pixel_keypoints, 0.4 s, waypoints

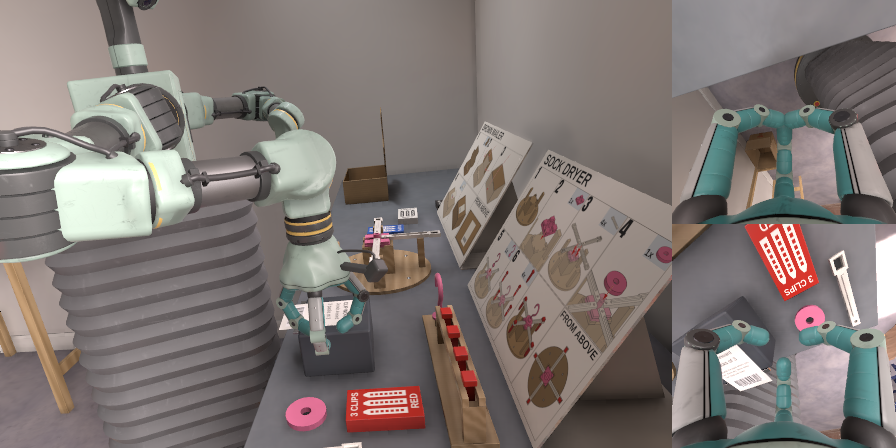R -14 156 608, 12 94 32, -88 25 -41, 37, tips 0 -27 133, 23 13 133, -23 13 132. L -102 -49 1240, 12 94 30, 13 29 -95, 0, tips 0 8 133, 7 -4 133, -7 -3 133. Base. Camera 431, -12 -94 -31

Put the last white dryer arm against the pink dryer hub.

R446631387480745393441771392t500500500i499500500m500500500 L456409501463474498463470504t500496498i495503497m505503498 B499501500
